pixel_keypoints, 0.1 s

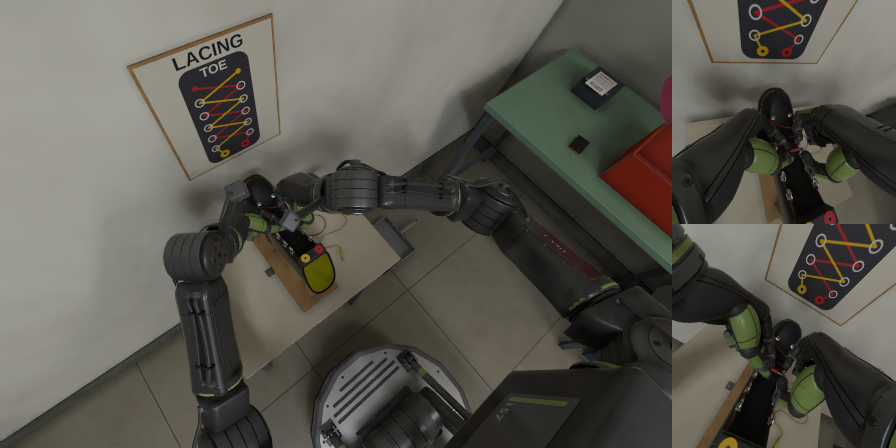R -93 -13 676, -23 54 81, -62 -72 30, 6, tips 17 32 107, 18 62 108, 6 43 74, -10 42 65, -22 39 60. L -115 -1 660, 66 13 74, 57 56 -61, 0, tips 15 -38 125, 16 -55 126, 7 -44 69, -10 -41 61, -21 -40 55. Base. Camera 800, 11 -42 -90

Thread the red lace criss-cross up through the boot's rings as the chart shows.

R466431506459495503452481503i500500500m500500500r500499500l500500500 L387482498444502499439494499t501495499i501505498m500500500r500500501l500500500
